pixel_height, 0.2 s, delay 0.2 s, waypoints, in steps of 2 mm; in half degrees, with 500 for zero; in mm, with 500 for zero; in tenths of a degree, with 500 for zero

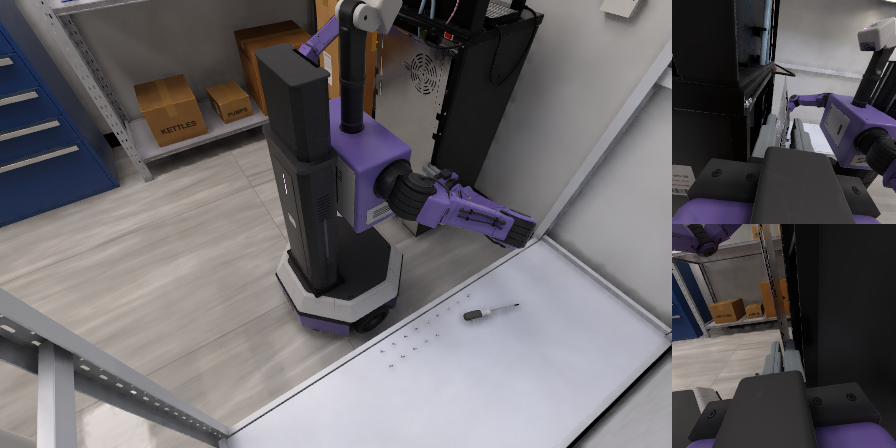R 344 843 1015, -51 0 86, 86 -5 51, 8. L 156 422 1300, 51 0 -86, -86 5 -51, 23. Base. Camera 1312, -2 76 65, 100 3 0

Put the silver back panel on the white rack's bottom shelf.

R426166234500500499501 L382026445500500501500 B500500500
